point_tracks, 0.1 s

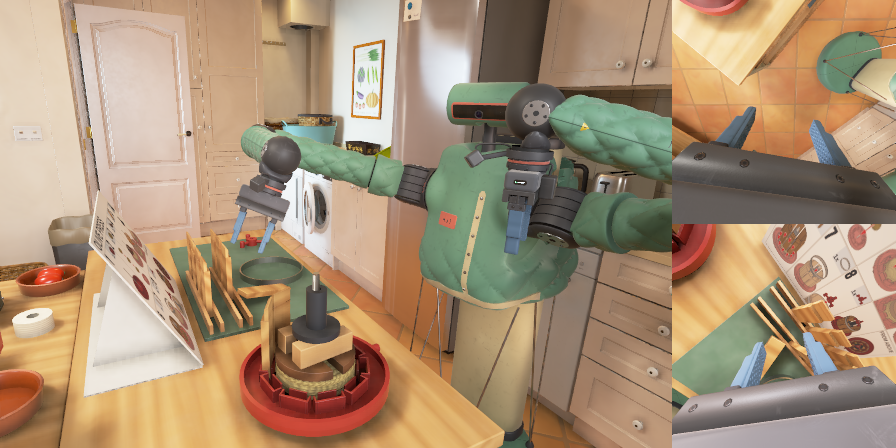R -197 42 927, -36 93 4, -93 -35 -11, 53. L 307 26 703, -2 96 28, 53 -23 82, 76. Base. Camera 476, 2 -96 -28
0: (266.3, 191.9, 0.922)
1: (262.8, 247.5, 0.931)
2: (231.8, 236.2, 0.923)
10: (526.1, 168.3, 0.670)
11: (520.0, 231.6, 0.742)
12: (510.4, 246.2, 0.664)
base: (0.000, 0.000, 0.000)

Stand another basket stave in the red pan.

0: (275.5, 210.1, 0.963)
1: (263.3, 262.9, 0.947)
2: (237.2, 248.0, 0.962)
10: (525.9, 168.3, 0.670)
11: (519.9, 231.7, 0.742)
12: (510.3, 246.3, 0.664)
